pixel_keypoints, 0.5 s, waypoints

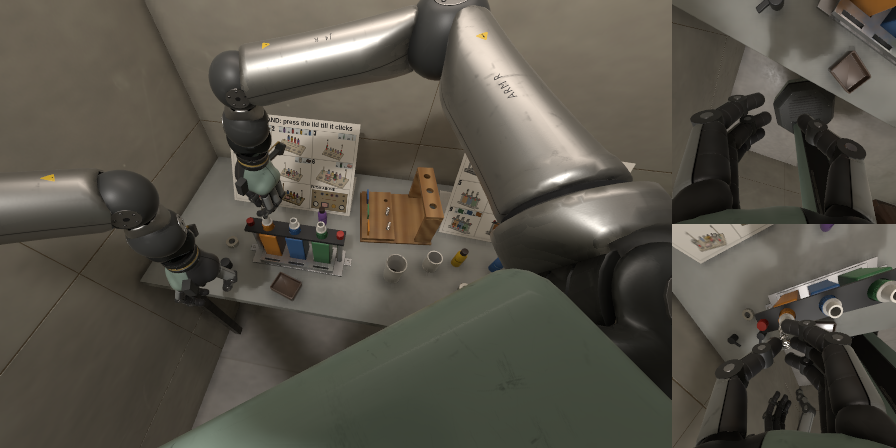R -179 -49 644, -12 52 85, 90 42 -13, 7, tips 0 -11 144, 23 6 145, 0 14 147, -23 7 145. L -273 145 594, -1 57 82, 97 -18 13, 30, tips 0 25 145, 23 -30 147, 0 -22 147, -23 -30 146. Base. Head -26 55. Camera 744, 0 -57 -82

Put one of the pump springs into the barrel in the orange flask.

R420424514423471511431476513t500504499i500500500m500493498r500500500 L355560500391591501365599499t500500500i500500500m500499500r500500500 B500500500
